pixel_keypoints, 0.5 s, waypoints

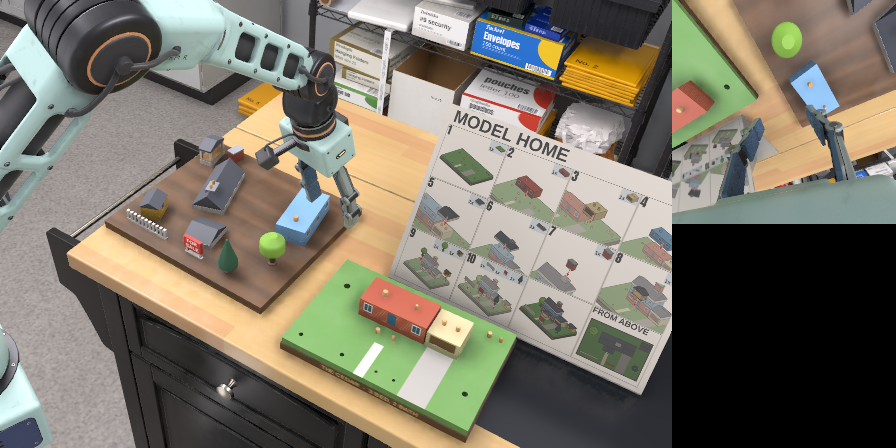R -7 -34 1172, 13 59 80, -71 -51 49, 74. Base. Camera 865, 6 -75 -66

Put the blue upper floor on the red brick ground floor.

R458397545492469557443445539
